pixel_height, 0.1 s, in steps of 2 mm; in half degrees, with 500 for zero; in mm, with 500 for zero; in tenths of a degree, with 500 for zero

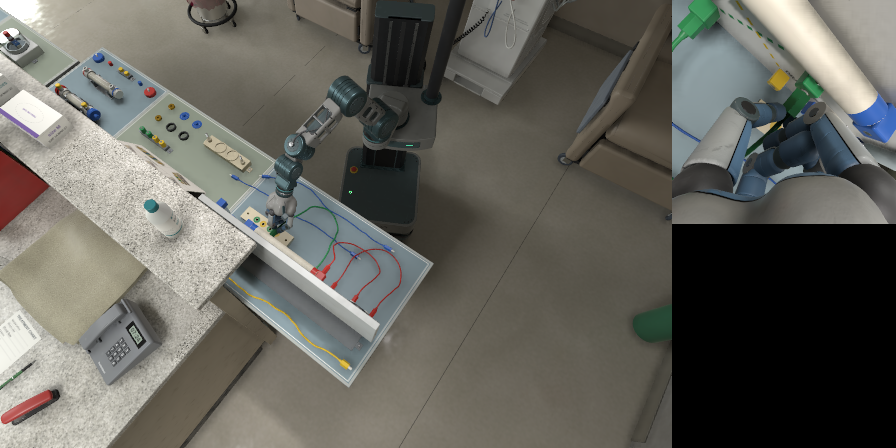R -249 1293 575, -26 87 -42, -80 5 60, 3, tips 0 -10 158, -17 0 125, 0 12 158, 23 0 95. Base. Camera 2247, -3 91 41, 100 3 0

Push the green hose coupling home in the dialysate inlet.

R274229478498500502497t500511494i496500496m500482490r501500503 B500500500
